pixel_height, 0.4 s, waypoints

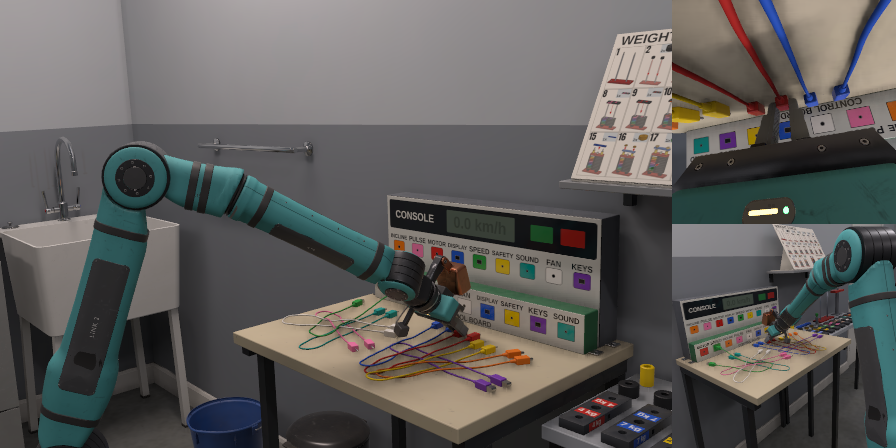R 247 512 1495, 58 67 45, -61 0 79, 15. Camera 531, -1 18 98, 100 4 0

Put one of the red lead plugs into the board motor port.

R457315047501499499485
